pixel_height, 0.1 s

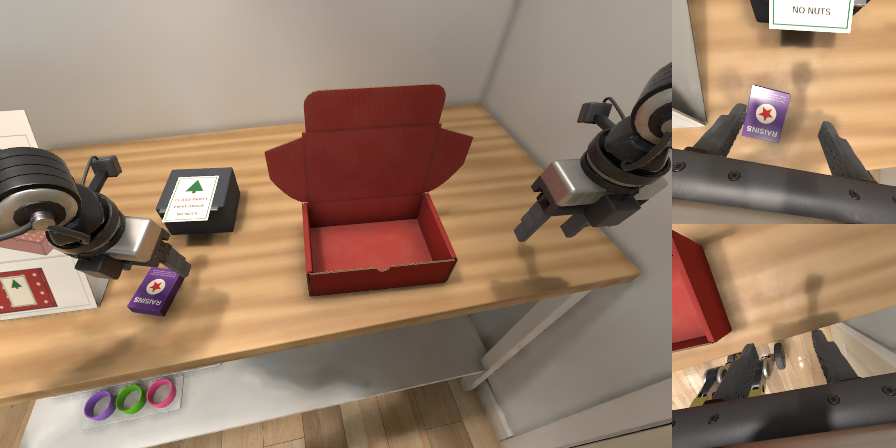R 297 347 291, -2 99 14, 99 0 11, 60. L -272 404 269, 3 97 26, 99 1 -12, 81. Base. Head -4 49. Camera 484, 0 76 66, 100 0 0

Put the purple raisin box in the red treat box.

R546229136500500500500 L139267077496502500500 B500500500 E500499
